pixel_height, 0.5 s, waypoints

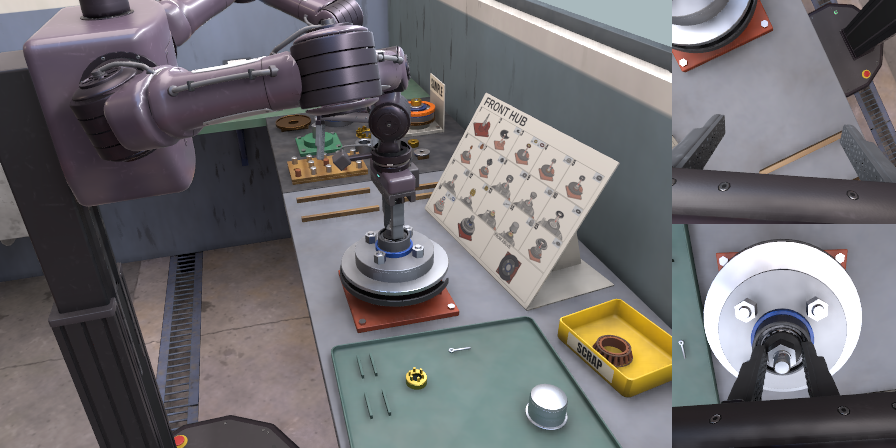R 66 553 932, 1 100 0, -24 0 97, 33. L -14 517 1177, -12 94 -33, -94 0 35, 110. Base. Camera 705, -4 50 86, 100 7 0

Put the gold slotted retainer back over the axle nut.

R392208192500489500517 L346155188501500501500 B500500500
